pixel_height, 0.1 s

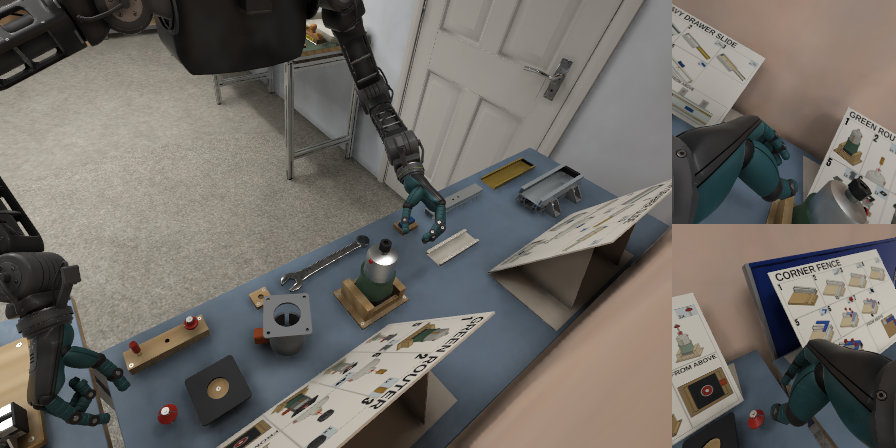R -288 591 188, 70 70 -13, -17 -1 -99, 18, tips 15 24 124, 15 70 125, 6 43 74, -10 40 66. L 224 541 532, -35 47 -81, -92 1 40, 30, tips 15 -24 125, 21 -69 125, 4 -69 125, -12 -70 122. Camera 695, 6 71 71, 100 -9 0

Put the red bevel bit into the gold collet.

R117400097500499500501t500500500i500499500m500500500r500500499 L416231153500500500499t500500500i500500500m500501500r500500500
